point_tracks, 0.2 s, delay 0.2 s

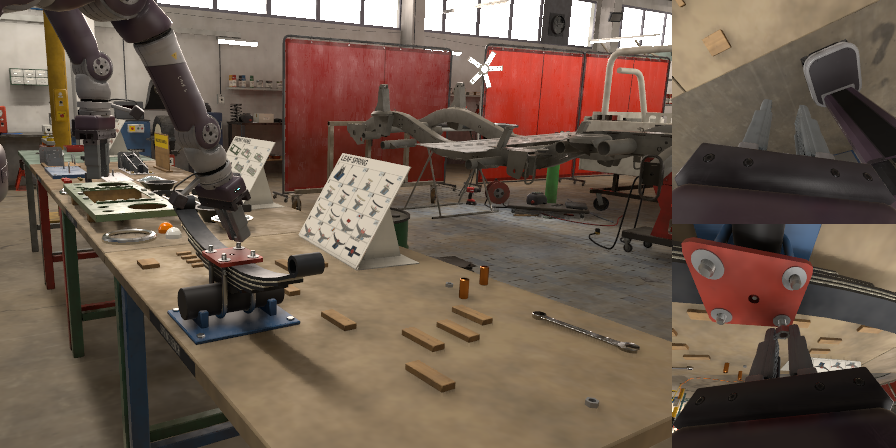R -195 17 1174, 24 82 53, -80 -14 58, 16. L -520 -113 1284, -3 98 20, -4 20 -98, 32. Base. Camera 425, 2 -98 -20
0: (216.6, 180.4, 1.111)
1: (243.9, 233.0, 1.163)
2: (231.1, 230.3, 1.184)
10: (94.3, 115.6, 1.261)
11: (92.0, 172.6, 1.259)
12: (102.2, 170.0, 1.310)
base: (0.000, 0.000, 0.000)

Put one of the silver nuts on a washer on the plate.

0: (216.5, 182.8, 1.112)
1: (240.9, 234.5, 1.169)
2: (233.8, 233.1, 1.180)
